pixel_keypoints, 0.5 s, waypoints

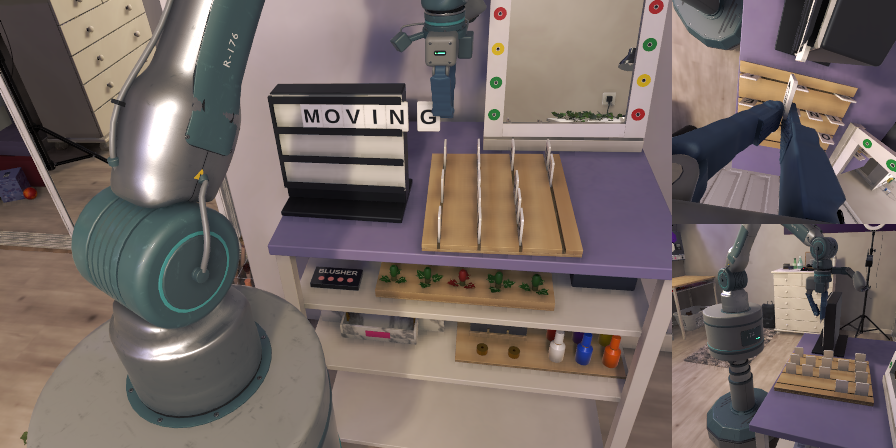R 188 -195 961, 10 81 58, 27 -58 77, 3. Camera 638, -11 -80 -58

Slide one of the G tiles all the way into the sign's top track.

R603232504601336506603330502
